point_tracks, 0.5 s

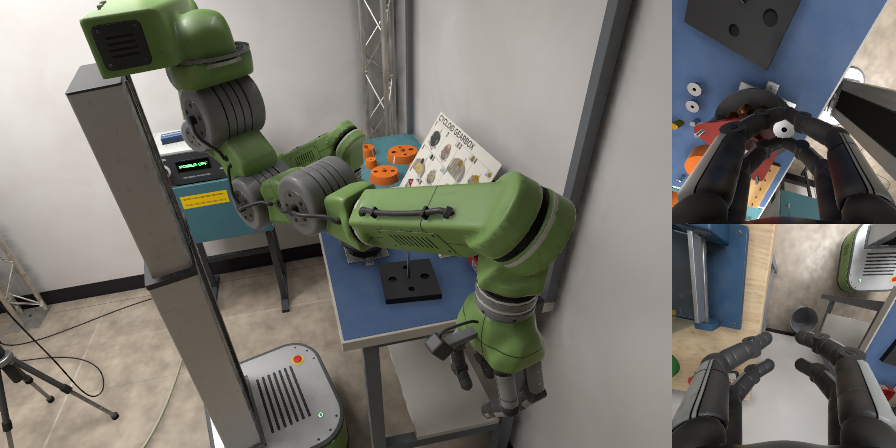R 192 206 519, 11 82 56, -38 -48 79, 25, tips 18 -20 146, 18 21 146, -18 21 146, -18 -20 147. L 50 11 1121, 10 83 56, -86 35 -37, 0, tips 18 6 147, 18 -5 146, -18 -4 145, -18 3 145. Base. Camera 759, -11 -82 -56
0: (499.4, 321.4, 0.452)
1: (500.7, 402.2, 0.501)
2: (476.7, 373.8, 0.536)
3: (0.018, -0.020, 0.146)
4: (0.018, 0.021, 0.146)
5: (-0.018, 0.021, 0.146)
6: (-0.018, -0.020, 0.147)
10: (350.1, 188.2, 1.054)
11: (350.5, 228.2, 1.117)
12: (356.8, 225.6, 1.124)
13: (0.018, 0.006, 0.147)
14: (0.018, -0.005, 0.146)
15: (-0.018, -0.004, 0.145)
16: (-0.018, 0.003, 0.145)
base: (0.000, 0.000, 0.000)

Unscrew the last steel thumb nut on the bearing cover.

0: (499.7, 321.5, 0.452)
1: (500.9, 402.2, 0.502)
2: (476.8, 373.8, 0.537)
6: (-0.018, -0.020, 0.146)
10: (350.0, 188.6, 1.054)
11: (344.1, 228.0, 1.122)
12: (363.4, 226.4, 1.119)
13: (0.019, 0.024, 0.147)
14: (0.018, -0.026, 0.147)
15: (-0.018, -0.026, 0.147)
16: (-0.018, 0.026, 0.147)
